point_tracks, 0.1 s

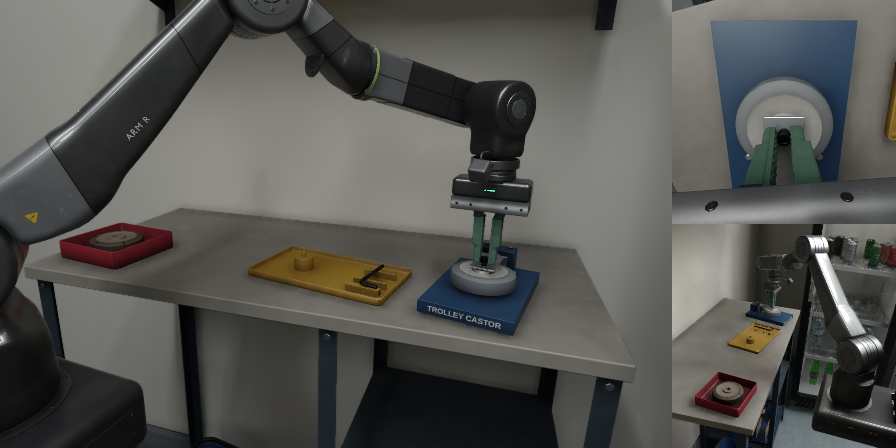R 234 48 743, -2 96 27, -90 -13 42, 12. Base. Camera 324, 2 -96 -27
0: (492.2, 177.8, 0.711)
1: (494.6, 255.1, 0.737)
2: (473.8, 251.9, 0.750)
base: (0.000, 0.000, 0.000)

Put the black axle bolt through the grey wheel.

0: (491.8, 178.4, 0.712)
1: (491.5, 256.6, 0.733)
2: (476.6, 251.3, 0.756)
